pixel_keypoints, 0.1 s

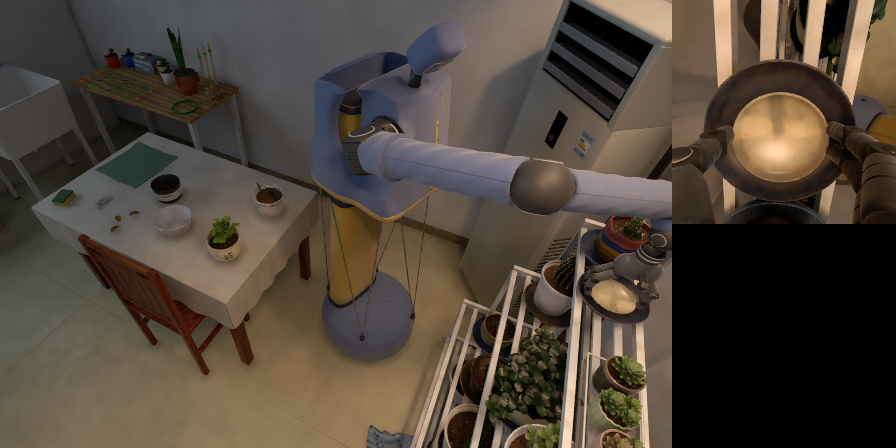R 837 213 1173, -1 69 72, -90 -32 30, 118, tips 0 -76 176, 15 63 178, -15 67 178. Base. Camera 2140, 2 -69 -72

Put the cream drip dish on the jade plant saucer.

R796567500797615502751592498t500499500i500501500m500501500 B500500500
